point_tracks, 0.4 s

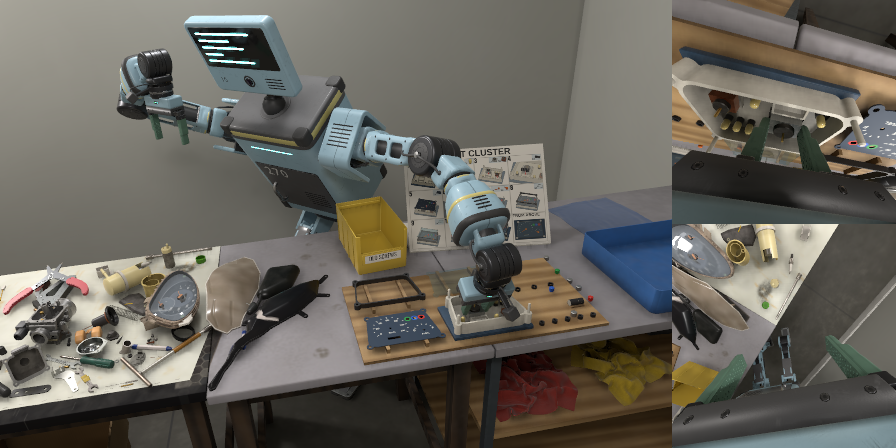R -475 -250 1468, 7 89 45, -81 -22 55, 110. L 328 197 1198, 0 57 82, -99 14 -10, 39. Base. Camera 792, -7 -89 -46
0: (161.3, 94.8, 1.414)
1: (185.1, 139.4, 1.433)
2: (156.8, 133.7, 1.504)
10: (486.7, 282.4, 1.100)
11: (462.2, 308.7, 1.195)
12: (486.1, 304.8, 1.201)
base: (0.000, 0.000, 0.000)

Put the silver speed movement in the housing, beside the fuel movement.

0: (161.3, 94.8, 1.414)
1: (185.1, 139.4, 1.432)
2: (156.8, 133.7, 1.504)
10: (486.8, 282.6, 1.100)
11: (459.1, 309.4, 1.195)
12: (489.1, 304.5, 1.202)
